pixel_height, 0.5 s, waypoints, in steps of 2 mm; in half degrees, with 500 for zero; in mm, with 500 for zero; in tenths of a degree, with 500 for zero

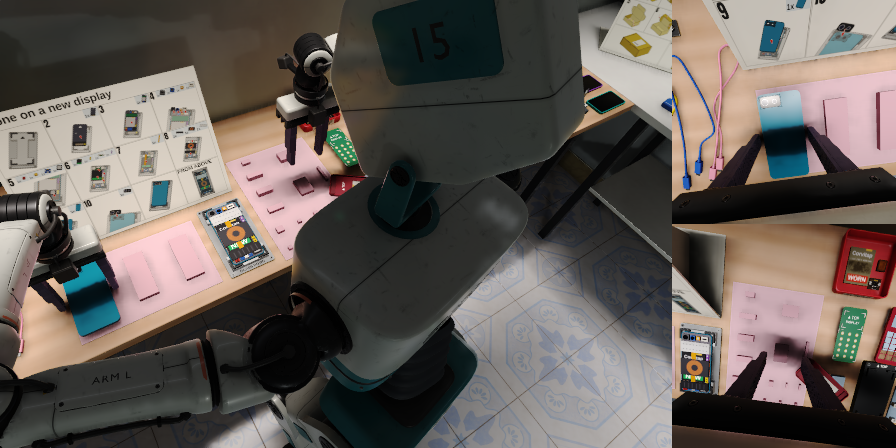R 14 739 725, 0 100 0, 85 0 53, 62. L -389 820 384, 0 100 1, 84 0 54, 85. Base. Camera 1665, 10 81 58, 99 -12 0

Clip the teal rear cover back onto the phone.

R304152463 L086291424500500500477 B500500500
